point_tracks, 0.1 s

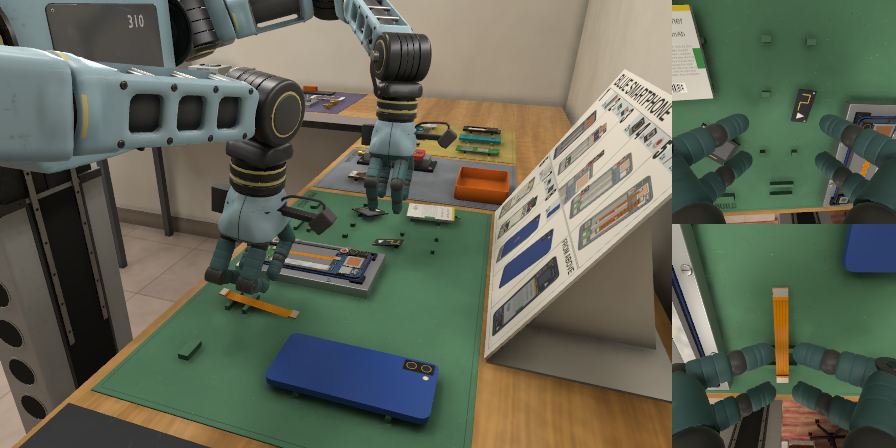R -101 75 581, -12 87 47, -31 42 -85, 12, tips 19 -14 109, 19 14 109, -19 14 109, -19 -14 109. L 83 -31 758, -4 94 35, -27 33 -91, 53, tips 19 35 117, 19 -35 118, -19 -35 118, -19 35 118. Base. Camera 349, 2 -91 -42
0: (256.0, 196.0, 0.525)
1: (258.1, 278.0, 0.595)
2: (246.1, 292.1, 0.567)
3: (0.019, -0.014, 0.109)
4: (0.019, 0.014, 0.109)
5: (-0.019, 0.014, 0.109)
6: (-0.019, -0.014, 0.109)
10: (394.0, 127.4, 0.716)
11: (383.3, 210.6, 0.725)
12: (391.2, 197.1, 0.791)
13: (0.019, 0.035, 0.117)
14: (0.019, -0.035, 0.118)
15: (-0.019, -0.035, 0.118)
16: (-0.019, 0.035, 0.118)
base: (0.000, 0.000, 0.000)

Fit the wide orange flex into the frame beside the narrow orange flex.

0: (258.9, 202.4, 0.529)
1: (260.5, 281.9, 0.601)
2: (248.6, 296.4, 0.573)
10: (423.9, 124.5, 0.755)
11: (414.5, 203.6, 0.768)
12: (418.5, 189.7, 0.834)
13: (0.019, 0.035, 0.118)
